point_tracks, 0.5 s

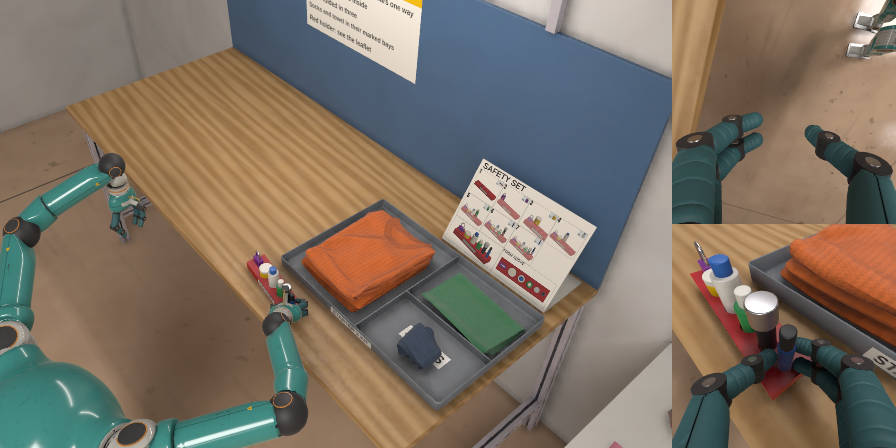R -129 238 1861, 11 -10 99, 99 0 -11, 14, tips 0 -16 144, 12 15 146, -12 16 147. L -626 10 1927, 0 74 68, -49 59 -64, 42, tips 0 30 146, 12 -29 147, -12 -29 147. Base. Camera 1488, -1 -74 -68
0: (283.5, 314.1, 1.742)
1: (285.4, 303.9, 1.863)
2: (296.9, 304.1, 1.859)
3: (0.000, -0.016, 0.144)
4: (0.012, 0.015, 0.146)
5: (-0.012, 0.016, 0.147)
10: (120.5, 196.1, 1.846)
11: (122.4, 232.3, 1.908)
12: (136.6, 220.3, 1.947)
13: (0.000, 0.030, 0.146)
14: (0.012, -0.029, 0.147)
15: (-0.012, -0.029, 0.147)
base: (0.000, 0.000, 0.000)

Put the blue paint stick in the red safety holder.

0: (283.5, 314.0, 1.742)
1: (283.7, 303.8, 1.863)
2: (298.6, 304.0, 1.858)
3: (0.000, -0.021, 0.145)
4: (0.012, 0.020, 0.147)
5: (-0.012, 0.021, 0.147)
10: (120.4, 196.1, 1.846)
11: (122.3, 232.3, 1.907)
12: (136.6, 220.3, 1.947)
13: (0.000, 0.029, 0.146)
14: (0.012, -0.029, 0.146)
